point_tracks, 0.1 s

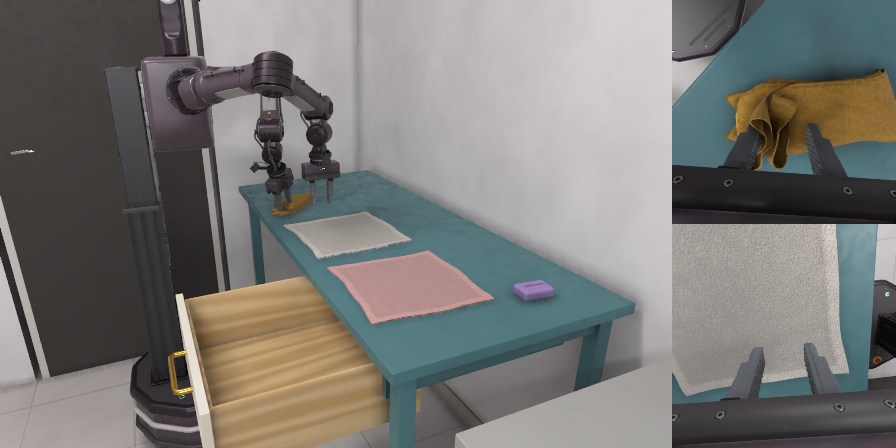R -45 -75 1528, 2 94 35, -95 13 -29, 40. L -183 -73 1754, 15 81 57, 42 -57 70, 45. Base. Camera 1383, -3 -94 -35
0: (319.5, 161.7, 1.486)
1: (329.9, 198.1, 1.536)
2: (311.6, 200.4, 1.519)
10: (277.0, 173.9, 1.685)
11: (288.6, 197.8, 1.777)
12: (279.6, 207.7, 1.731)
base: (0.000, 0.000, 0.000)

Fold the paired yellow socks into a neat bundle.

0: (319.5, 161.5, 1.488)
1: (329.9, 197.8, 1.538)
2: (311.7, 200.1, 1.521)
10: (277.0, 170.4, 1.683)
11: (284.8, 200.1, 1.755)
12: (274.9, 206.1, 1.702)
